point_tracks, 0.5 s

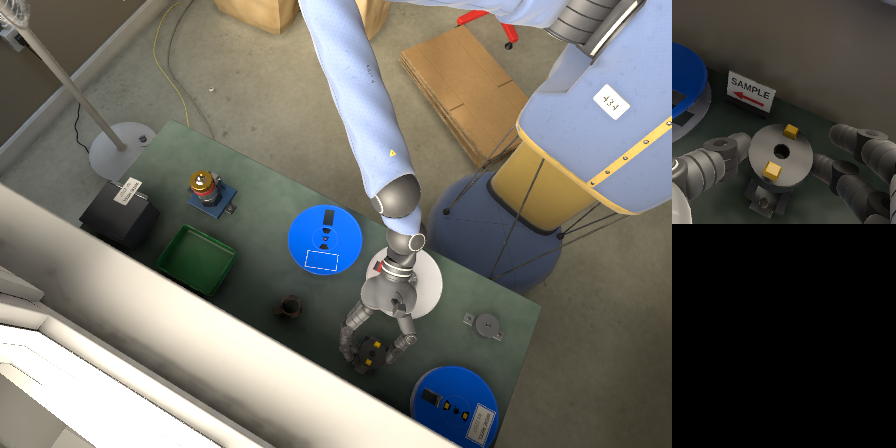R 76 267 857, -22 93 28, -97 -20 -11, 59, tips 0 -40 177, 15 50 178, -15 32 179. Base. Camera 1742, 4 -36 -93
0: (386.3, 300.2, 0.824)
1: (389.5, 353.8, 0.861)
2: (353.3, 347.6, 0.853)
3: (0.000, -0.040, 0.177)
4: (0.015, 0.050, 0.178)
5: (-0.015, 0.032, 0.179)
base: (0.000, 0.000, 0.000)

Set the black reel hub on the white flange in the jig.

0: (405.9, 285.7, 0.767)
1: (396.0, 343.1, 0.803)
2: (365.8, 331.3, 0.802)
3: (0.000, -0.026, 0.174)
4: (0.015, 0.051, 0.178)
5: (-0.015, 0.014, 0.173)
